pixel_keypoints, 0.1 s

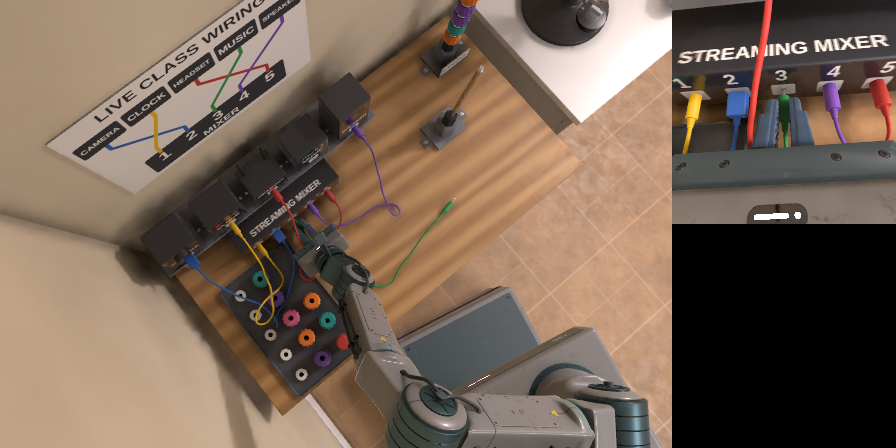R -81 8 1185, -52 -52 68, 77 -63 10, 10. Camera 1206, 0 -15 -99

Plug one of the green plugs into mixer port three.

R488543502459504502465495501
